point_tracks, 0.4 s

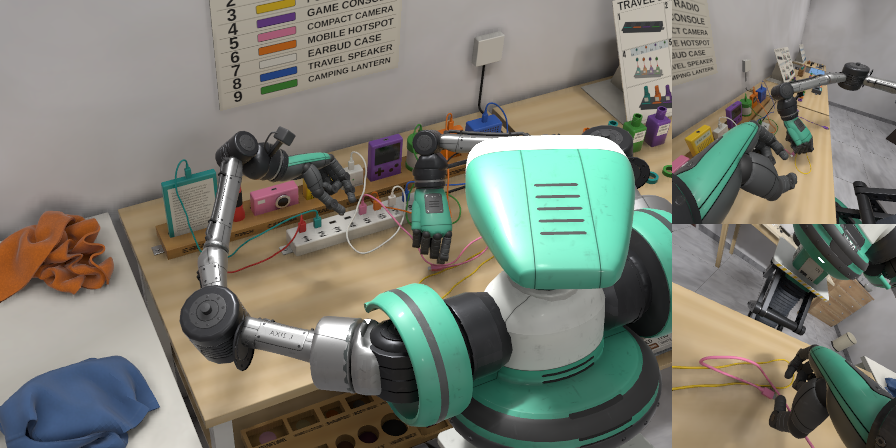R 199 58 1838, -1 74 67, 8 67 -74, 15, tips 18 26 107, 17 68 108, 6 44 74, -10 40 66, -22 39 60. L 16 -40 1674, 63 76 18, -52 58 -63, 11, tips 15 -28 125, 15 -65 125, 6 -43 74, -10 -40 66, -21 -39 60. Base. Camera 1324, 1 -74 -67
0: (440.9, 206.5, 1.757)
1: (434.2, 246.1, 1.851)
2: (437.0, 258.5, 1.825)
3: (0.018, 0.026, 0.107)
4: (0.017, 0.068, 0.108)
5: (0.006, 0.044, 0.074)
6: (-0.010, 0.040, 0.066)
7: (-0.022, 0.039, 0.060)
10: (301.6, 149.2, 1.653)
11: (339.4, 205.6, 1.664)
12: (348.2, 195.9, 1.684)
13: (0.015, -0.028, 0.125)
14: (0.015, -0.065, 0.125)
15: (0.006, -0.043, 0.074)
16: (-0.010, -0.040, 0.066)
17: (-0.021, -0.039, 0.060)
base: (0.000, 0.000, 0.000)

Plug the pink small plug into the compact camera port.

0: (440.3, 206.8, 1.764)
1: (433.6, 246.3, 1.857)
2: (436.6, 258.6, 1.831)
5: (0.006, 0.044, 0.075)
7: (-0.021, 0.039, 0.060)
10: (301.3, 149.1, 1.653)
11: (339.0, 205.6, 1.664)
12: (347.9, 195.8, 1.684)
